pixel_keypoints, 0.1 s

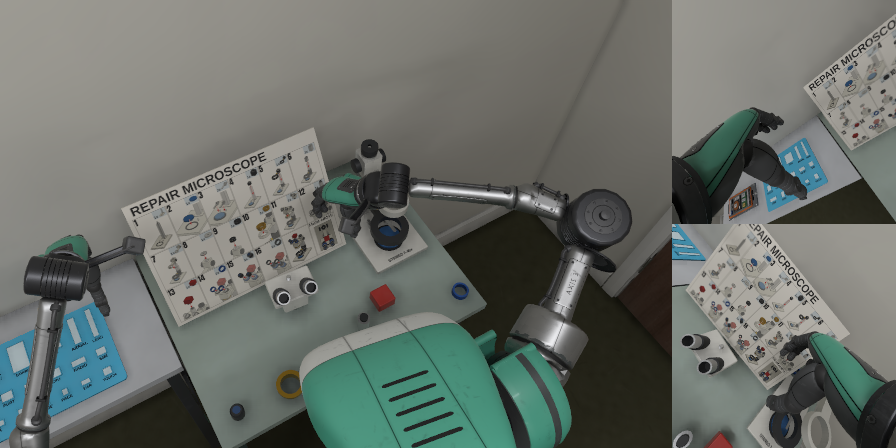R 3 -6 1210, -2 54 84, -77 -54 33, 67, tips 14 6 125, 24 88 126, 6 88 125, -10 40 66, -22 40 59. L -396 91 989, -2 54 84, 48 74 -47, 96, tips 15 12 123, 21 -106 124, 4 -106 125, -13 -107 122, -28 -104 102. Base. Camera 1229, 2 -54 -84

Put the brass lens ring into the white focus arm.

R497463498516530500476499496t500500500i500500500m500500500r500500500l500500500 L232525500 B500500500
